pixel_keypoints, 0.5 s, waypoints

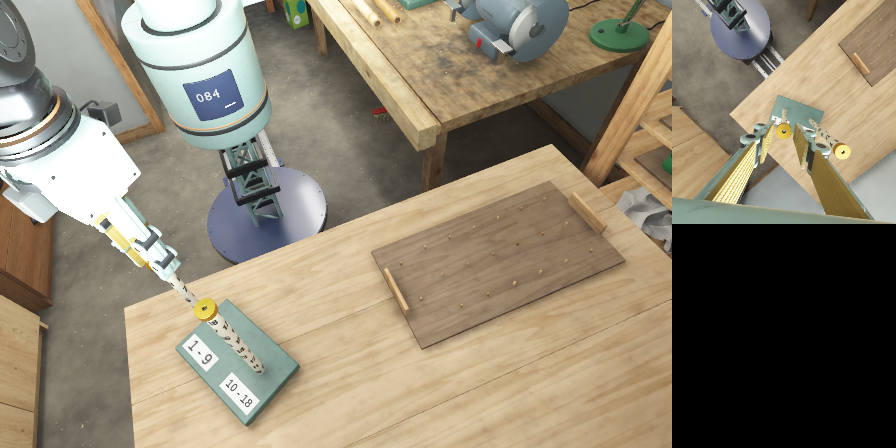R -267 47 602, 11 57 81, 87 34 -36, 40. Camera 805, -12 -57 -81

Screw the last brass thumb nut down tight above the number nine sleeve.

R268472500311544488321550512
